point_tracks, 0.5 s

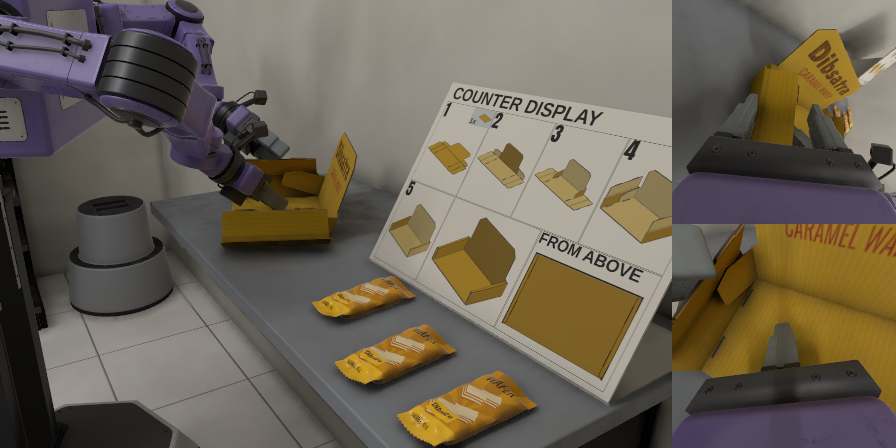R -108 -38 1131, 60 45 66, 61 27 -74, 0. L -109 -130 1191, 78 61 -16, 6 -34 -94, 71. Base. Camera 386, 0 -94 -35
0: (233.0, 170.5, 1.052)
1: (275.1, 201.7, 1.139)
2: (280.8, 204.3, 1.124)
10: (235.2, 122.9, 1.211)
11: (279.7, 147.5, 1.149)
12: (280.7, 167.4, 1.234)
base: (0.000, 0.000, 0.000)

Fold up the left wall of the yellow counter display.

0: (235.2, 176.1, 1.055)
1: (276.1, 208.4, 1.141)
2: (281.7, 211.1, 1.126)
10: (237.8, 126.5, 1.226)
11: (281.6, 144.8, 1.155)
12: (282.2, 171.2, 1.235)
base: (0.000, 0.000, -0.001)
